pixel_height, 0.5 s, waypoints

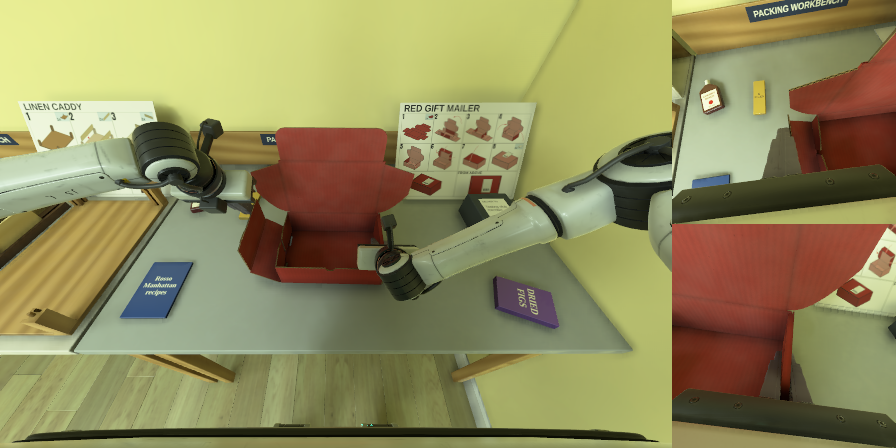R 115 501 381, 2 65 76, 100 0 -3, 9. L -216 378 391, 1 86 50, 100 0 -1, 0. Base. Head 0 48. Camera 528, 0 74 67, 100 0 0

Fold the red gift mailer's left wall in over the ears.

R376242026501499500491 L275207149504500481554 B500500500 E500500
